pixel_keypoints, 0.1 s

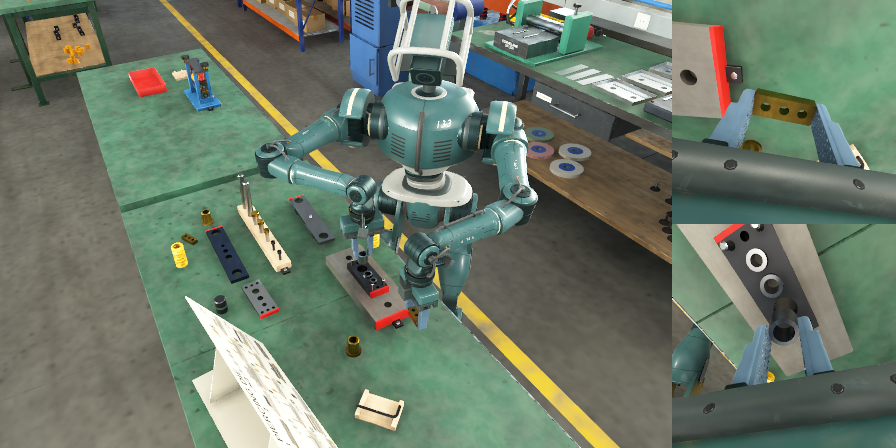R 74 80 1472, 4 80 61, -98 16 -14, 28. L 196 221 1289, 4 79 61, 32 57 -76, 56. Base. Camera 1067, -4 -79 -61

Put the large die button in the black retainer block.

R525493503529543501522544504 L581580500584648503573620497 B500500500
